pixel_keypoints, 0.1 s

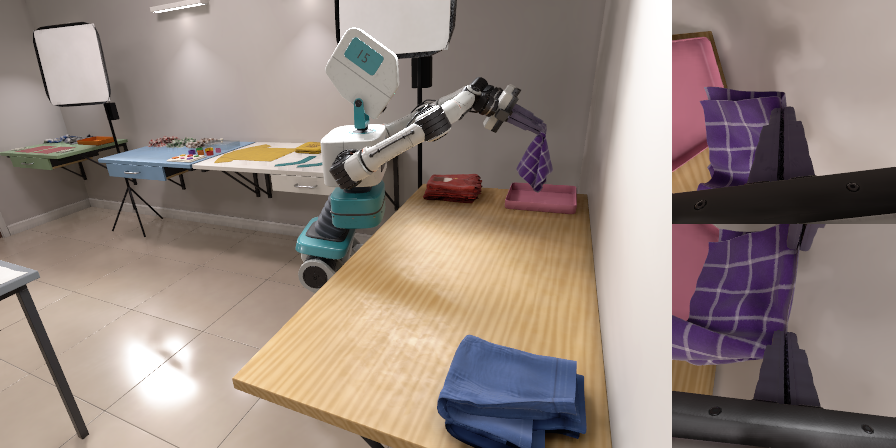R 688 -324 1416, 91 41 5, 37 -75 -55, 2. L 741 -370 1511, 77 58 -26, 37 -74 -56, 2. Base. Camera 1369, -8 -92 -38

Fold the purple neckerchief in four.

R667335500695364502701352498 L671323500703342498697354502 B500500500
